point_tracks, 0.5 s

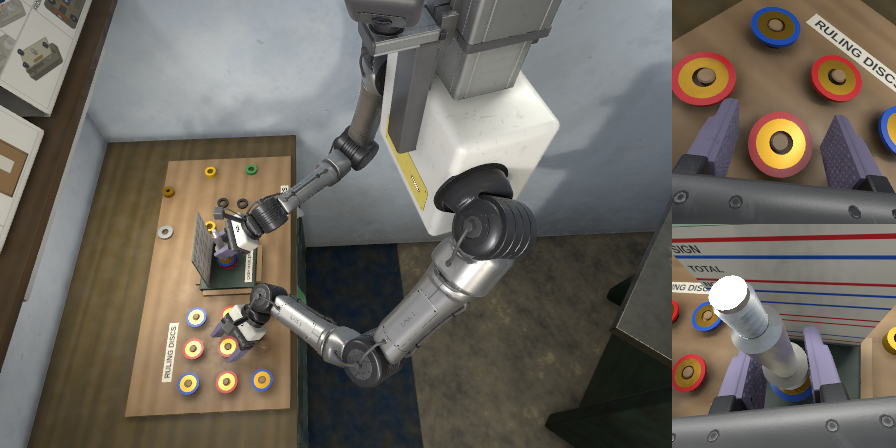R -309 63 1232, -81 49 32, -31 -82 49, 34. L -281 311 1179, -67 72 20, -61 -68 40, 70. Base. Camera 2068, -1 -51 -86
0: (253.4, 224.4, 1.193)
1: (221.7, 255.0, 1.219)
2: (218.0, 238.1, 1.245)
10: (254.9, 312.3, 1.156)
11: (216.4, 330.6, 1.197)
12: (234.5, 358.0, 1.161)
base: (0.000, 0.000, 0.000)

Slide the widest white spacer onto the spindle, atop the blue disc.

0: (255.2, 230.0, 1.221)
1: (224.8, 261.9, 1.243)
2: (220.1, 241.6, 1.275)
10: (255.0, 312.3, 1.156)
11: (218.6, 333.8, 1.194)
12: (232.5, 354.8, 1.166)
